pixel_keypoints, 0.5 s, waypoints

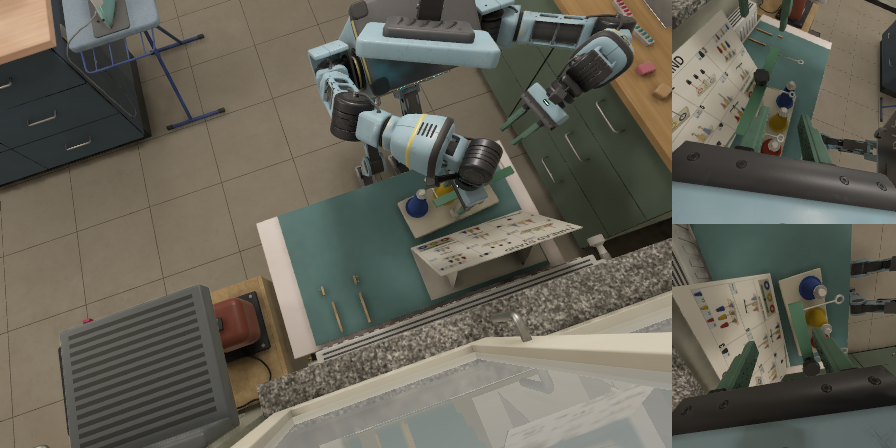R 305 -69 970, 5 28 96, -35 -89 28, 70. L 455 -235 989, -62 56 55, -49 -82 29, 38. Base. Camera 2037, -7 -29 -95

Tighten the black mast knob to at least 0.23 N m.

R618447491614497492599450492 L714314500 B500500500
